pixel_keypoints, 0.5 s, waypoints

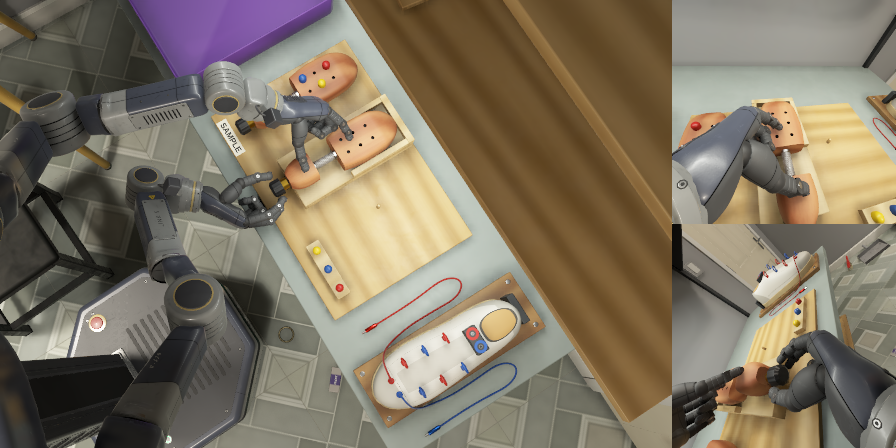R -121 -65 1294, 84 -48 25, 48 87 7, 37, tips 15 21 125, 24 73 126, 6 73 125, -10 40 66, -21 39 60. L -18 -140 1269, 33 69 65, -80 56 -19, 61, tips 19 5 124, 15 -98 125, 6 -44 74, -10 -40 66, -21 -39 60. Base. Camera 1329, 1 -16 -99

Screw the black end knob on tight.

R382492502429426505445468498t500500500i500500500m500501500r500500500l500500500 L466317513475406516504377512t474480498i498501500m500500501r500501500l500500500 B500500500
